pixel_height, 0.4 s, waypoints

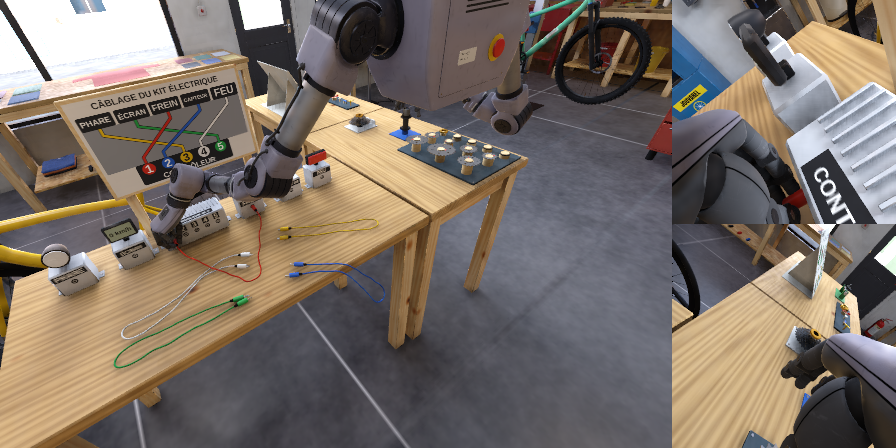R 257 459 1259, -2 100 -2, -57 1 82, 96, tips 15 -12 123, 26 105 124, 5 106 125, -16 106 122, -40 102 103. L -555 623 720, 0 100 0, 79 0 61, 5, tips 12 -36 124, 21 -57 126, 5 -56 125, -12 -42 56, -28 -40 51. Base. Camera 672, -5 63 77, 100 7 0

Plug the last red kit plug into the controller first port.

R406109214500500500500 L173237052502501501495t504479492i499513495m500510495r500499499l500501500
